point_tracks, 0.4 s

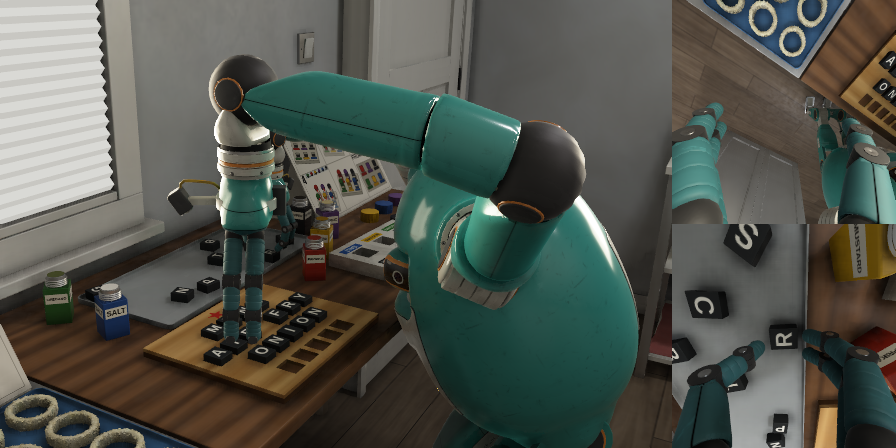R -145 38 1598, -2 95 32, 88 17 -44, 41, tips 0 -30 145, 12 28 147, -12 28 147. L -98 84 821, -2 95 33, -2 -33 95, 126, tips 0 75 145, 12 -74 147, -12 -74 147. Base. Camera 606, 2 -95 -32
0: (268.4, 187.6, 1.560)
1: (257.5, 237.7, 1.612)
2: (280.8, 242.6, 1.585)
3: (0.000, -0.030, 0.145)
4: (0.012, 0.028, 0.147)
5: (-0.012, 0.028, 0.147)
10: (245.9, 195.8, 0.782)
11: (253.8, 272.2, 0.890)
12: (241.3, 327.3, 0.752)
13: (0.000, 0.075, 0.145)
14: (0.012, -0.074, 0.147)
15: (-0.012, -0.074, 0.147)
base: (0.000, 0.000, 0.000)

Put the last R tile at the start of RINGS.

0: (268.5, 191.9, 1.563)
1: (257.4, 241.7, 1.615)
2: (280.7, 246.8, 1.588)
